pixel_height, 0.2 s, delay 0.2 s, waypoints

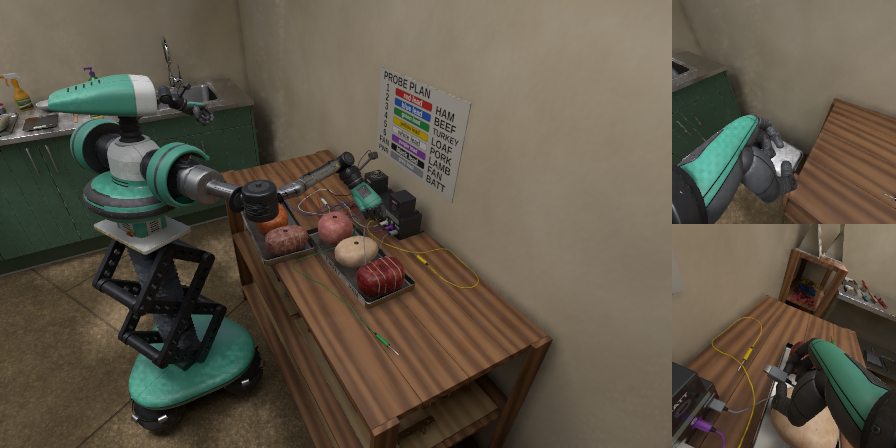R 142 752 1105, 32 94 12, 46 -5 -89, 5, tips 19 33 107, 18 59 108, 7 46 63, -10 43 55, -22 42 50. L -565 661 1730, 57 81 -15, -22 -3 -98, 11, tips 18 -29 106, 17 -66 108, 6 -44 74, -10 -40 66, -22 -40 59. Base. Camera 905, 0 57 82, 100 0 0

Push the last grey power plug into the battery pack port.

R371212133500501500495t502513494i502488493m500500500r500499501l500500500 L210123245500499500499t499500500i500500500m500500500r500500499l500500500 B500500500
